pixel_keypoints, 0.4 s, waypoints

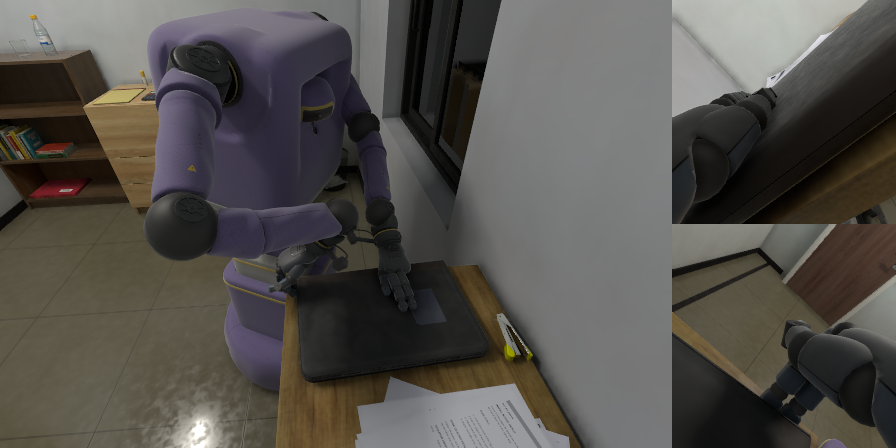R -91 140 722, -3 80 60, -99 4 -9, 0, tips 44 84 67, 26 42 107, 7 42 107. L 130 164 752, 11 97 21, -19 -19 96, 25, tips 46 -90 63, 26 -130 84, 7 -130 84. Camera 569, -3 -79 -61

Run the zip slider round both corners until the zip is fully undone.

R459556444464619450455619449t500500500i500495497m500495497 L551538513553606510558615530t499501501i500508509m500507508
